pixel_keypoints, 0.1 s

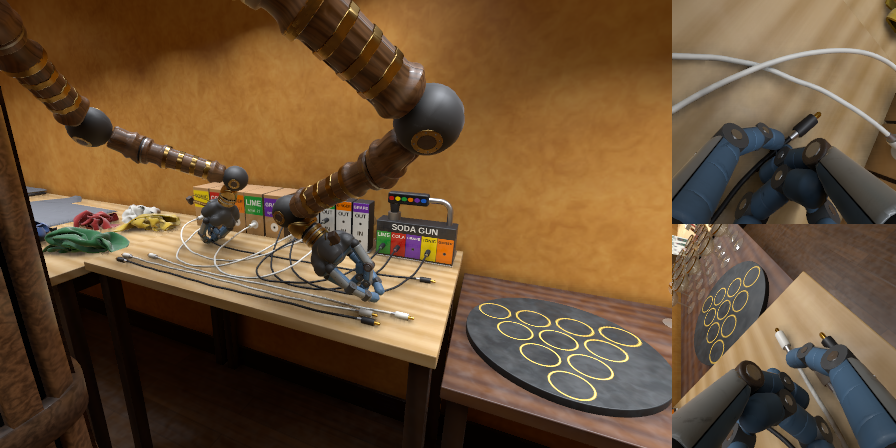R 91 158 786, 73 67 -15, -54 70 47, 0, tips 0 21 147, 17 0 178, 0 -25 105, -17 0 179. L -464 55 1252, -48 72 50, -72 -65 25, 0, tips 0 -21 149, 11 -1 175, 0 24 105, -6 -5 173. Base. Camera 429, 1 -96 -29

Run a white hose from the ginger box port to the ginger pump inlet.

R500547500t500506494i500500500m500500507r499500500 L383485506369519501373524502t500494491i484497489m500502507r514500491
